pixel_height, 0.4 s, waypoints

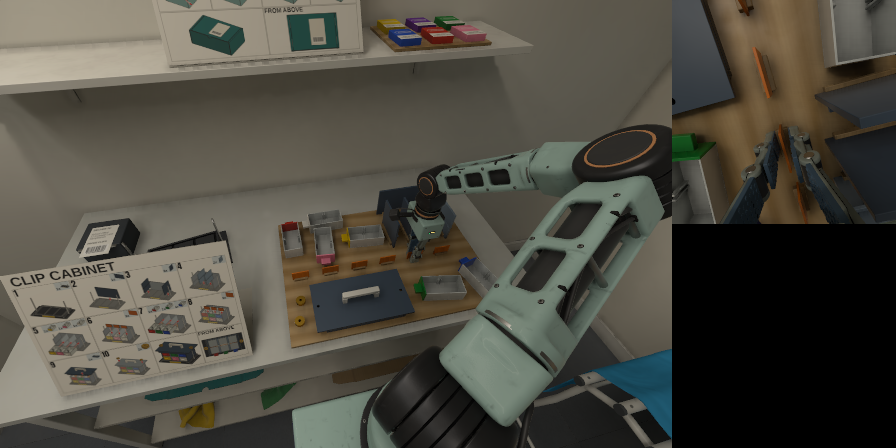R 236 709 532, 0 100 0, -21 0 98, 16. Base. Head -12 47. Camera 740, 0 73 68, 100 0 0

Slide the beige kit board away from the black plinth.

R448246033501498499484 B500500500
